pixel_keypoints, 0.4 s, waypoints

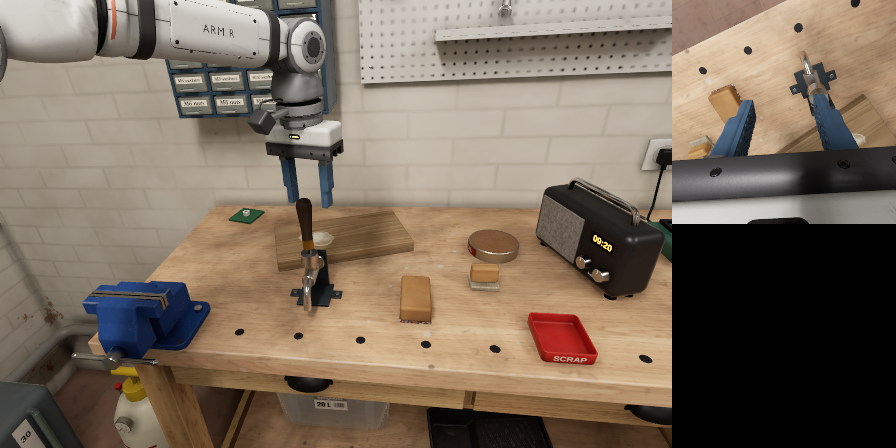R -43 -44 644, 7 88 48, -89 -16 42, 52. Camera 550, -6 -88 -48

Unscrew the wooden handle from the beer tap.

R454320612478425601446417606
